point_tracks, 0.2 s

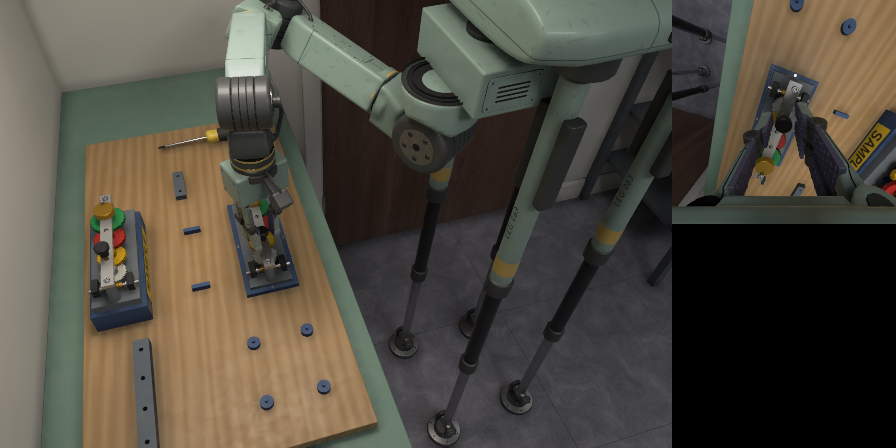R -118 9 900, -1 67 74, -81 44 -40, 28. Base. Camera 791, 1 -67 -74
0: (254.2, 174.0, 0.810)
1: (274.5, 222.1, 0.909)
2: (248.8, 235.3, 0.890)
base: (0.000, 0.000, 0.000)

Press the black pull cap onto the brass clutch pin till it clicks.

0: (253.3, 166.4, 0.801)
1: (278.3, 213.5, 0.903)
2: (243.3, 231.5, 0.877)
